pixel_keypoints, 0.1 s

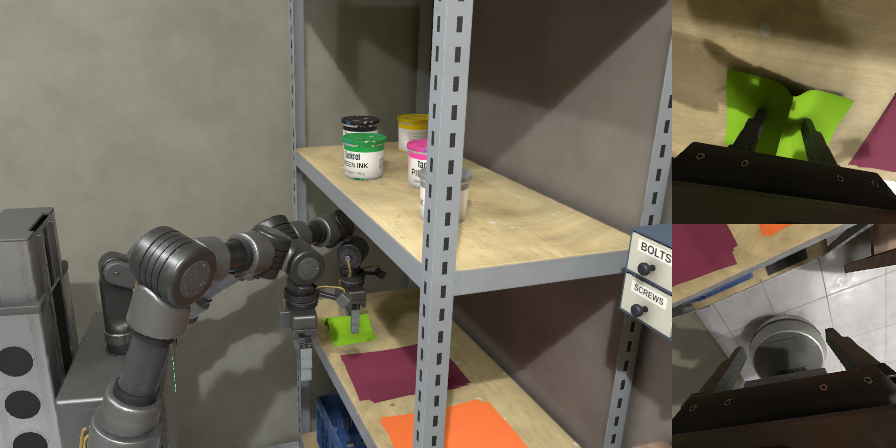R -67 269 1289, 0 95 33, 16 32 -93, 110. L 43 270 1742, 0 94 33, 22 32 -92, 51. Camera 1407, 0 -95 -33

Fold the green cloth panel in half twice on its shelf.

R465618500 L515587499518655502512640497
